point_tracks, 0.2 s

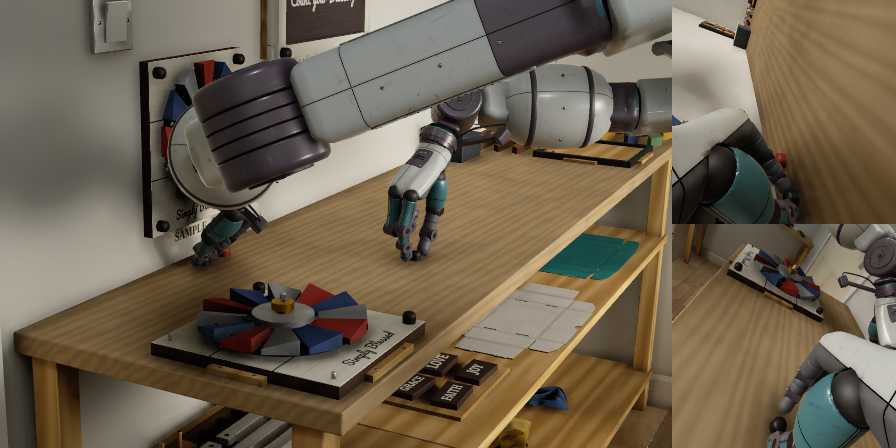R 130 37 1791, -4 97 25, -69 15 -71, 12, tips 21 36 153, 23 81 155, 9 54 93. L -207 46 1740, -53 69 50, -46 25 -85, 2, tips 21 -43 154, 24 -75 156, 9 -54 86. Base. Camera 531, 2 -96 -27
0: (418.0, 174.1, 1.761)
1: (420.0, 244.0, 1.802)
2: (407.7, 247.2, 1.780)
3: (0.021, 0.036, 0.153)
4: (0.023, 0.081, 0.155)
5: (0.009, 0.054, 0.093)
10: (242.2, 199.6, 1.680)
11: (201.7, 253.9, 1.731)
12: (209.3, 250.2, 1.749)
13: (0.021, -0.043, 0.154)
14: (0.024, -0.075, 0.156)
15: (0.009, -0.054, 0.086)
base: (0.000, 0.000, 0.000)

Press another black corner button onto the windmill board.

0: (417.8, 174.3, 1.762)
1: (418.6, 244.5, 1.800)
2: (409.0, 247.1, 1.782)
3: (0.021, 0.040, 0.153)
4: (0.023, 0.076, 0.155)
10: (242.1, 200.3, 1.681)
11: (201.9, 254.5, 1.732)
12: (208.9, 251.0, 1.749)
13: (0.022, -0.048, 0.153)
14: (0.025, -0.070, 0.154)
